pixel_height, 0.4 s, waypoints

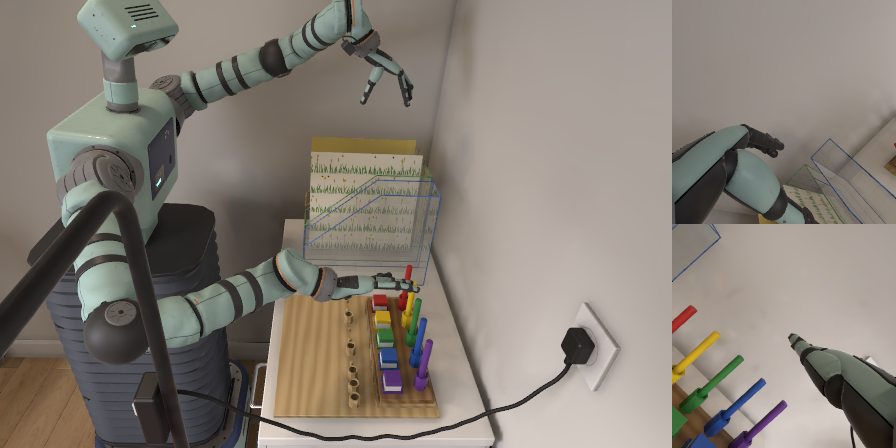R 112 614 652, 53 85 1, 84 -53 2, 25, tips 47 87 62, 23 121 81, 4 129 85. L 128 310 1005, 0 100 0, -100 0 -3, 81, tips 13 10 103, 18 -89 104, 3 -90 105. Camera 799, 3 54 84, 100 -5 0

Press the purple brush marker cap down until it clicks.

R375307186500500501500t500500500i500500500m500500501 L385100489
